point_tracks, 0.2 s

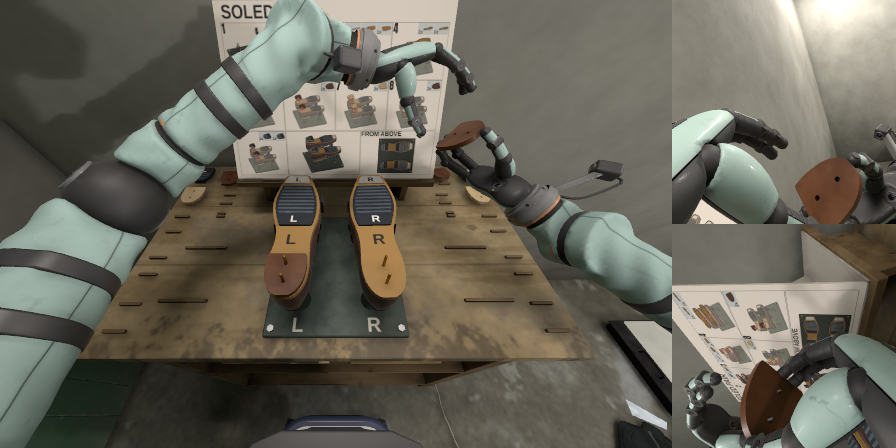R 191 -124 328, -66 -67 -35, -30 -19 93, 56, tips 12 7 104, 18 74 105, 3 77 105. L 151 -164 316, 66 66 35, -73 68 8, 73, tips 13 4 104, 18 -82 105, 3 -82 105. Base. Head 0 33. Camera 421, 0 -65 -76
0: (498.5, 196.3, 0.370)
1: (490.0, 133.5, 0.293)
2: (445.7, 142.0, 0.363)
3: (0.012, 0.007, 0.104)
4: (0.018, 0.074, 0.105)
5: (0.003, 0.077, 0.105)
10: (393.6, 23.0, 0.273)
11: (416.7, 130.0, 0.319)
12: (467.5, 82.3, 0.312)
13: (0.013, 0.004, 0.104)
14: (0.018, -0.082, 0.105)
15: (0.003, -0.082, 0.105)
base: (0.000, 0.000, 0.000)
head: (0.002, 0.569)

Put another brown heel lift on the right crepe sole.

0: (498.5, 196.3, 0.370)
1: (484.8, 134.6, 0.299)
2: (449.2, 141.4, 0.357)
3: (0.013, 0.023, 0.103)
4: (0.017, 0.064, 0.105)
5: (0.003, 0.072, 0.105)
10: (399.1, 32.6, 0.279)
11: (420.8, 136.7, 0.324)
12: (470.9, 90.2, 0.317)
15: (0.003, -0.083, 0.105)
head: (-0.001, 0.566)
